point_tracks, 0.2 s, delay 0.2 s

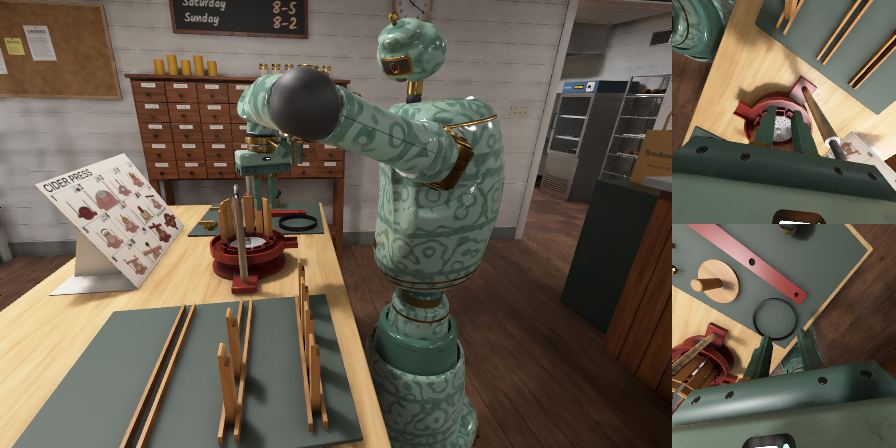R -146 -227 1181, -2 94 34, 60 -26 76, 34. L -161 -47 751, -2 93 36, -87 16 -47, 22. Base. Camera 442, 2 -93 -36
0: (293.8, 125.6, 1.140)
1: (289.2, 161.1, 1.161)
2: (299.6, 159.4, 1.202)
10: (261.7, 149.7, 0.708)
11: (255.8, 203.8, 0.742)
12: (273.4, 201.4, 0.761)
base: (0.000, 0.000, 0.000)

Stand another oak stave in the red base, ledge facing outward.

0: (293.8, 125.6, 1.139)
1: (289.2, 161.1, 1.160)
2: (299.5, 159.3, 1.201)
10: (250.9, 164.4, 0.603)
11: (243.4, 226.5, 0.638)
12: (267.0, 223.7, 0.654)
